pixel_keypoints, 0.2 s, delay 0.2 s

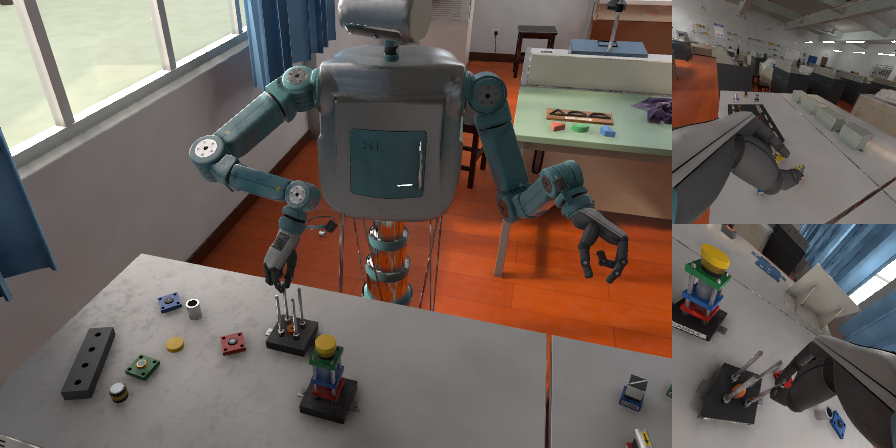R -126 148 1275, 4 83 55, -66 44 -61, 0, tips 15 37 124, 16 55 125, 7 44 70. L 515 98 1040, -30 92 -25, -91 -20 36, 11, tips 15 -28 124, 15 -66 125, 6 -44 74. Base. Camera 1770, -4 -83 -55

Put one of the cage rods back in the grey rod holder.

R443530500447587501447595498t501509497i502490497m500500495 L771490500750570501771576499t500500500i500500500m500500500 B500500500
